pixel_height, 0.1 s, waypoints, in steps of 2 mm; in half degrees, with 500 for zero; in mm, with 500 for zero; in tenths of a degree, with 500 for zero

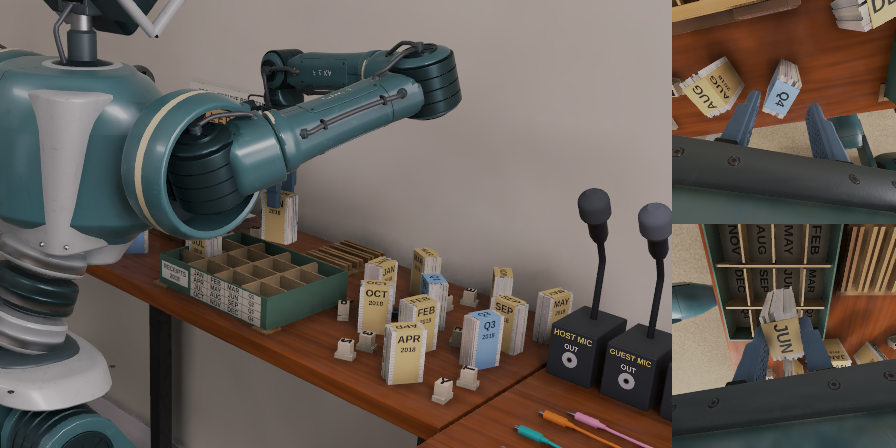R -68 399 1381, 0 100 0, 49 -1 87, 31. L -349 466 1578, -1 100 1, 41 1 -91, 49. Base. Camera 1377, 2 30 95, 100 -5 0

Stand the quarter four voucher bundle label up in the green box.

R277194489500523500490 L132195454499522500500 B500500500
